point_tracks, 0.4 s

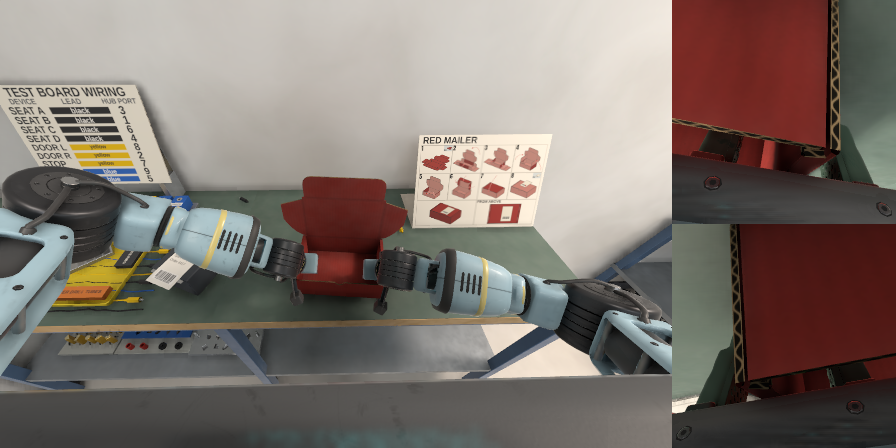R 125 131 668, 2 20 98, -100 -5 3, 45. L -98 121 682, 4 25 97, -100 -4 5, 45. Base. Head -1 45. Camera 589, 0 -71 -71
0: (387.3, 269.4, 0.550)
1: (390.6, 270.2, 0.667)
2: (367.7, 268.9, 0.669)
10: (292.2, 261.2, 0.566)
11: (290.0, 264.5, 0.684)
12: (312.1, 265.6, 0.681)
base: (0.000, 0.000, 0.000)
head: (-0.022, 0.784)

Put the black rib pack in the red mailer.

0: (397.1, 259.7, 0.493)
1: (398.6, 262.6, 0.610)
2: (373.5, 261.4, 0.612)
10: (287.3, 253.3, 0.521)
11: (285.9, 256.7, 0.640)
12: (309.6, 258.0, 0.636)
head: (-0.024, 0.784)
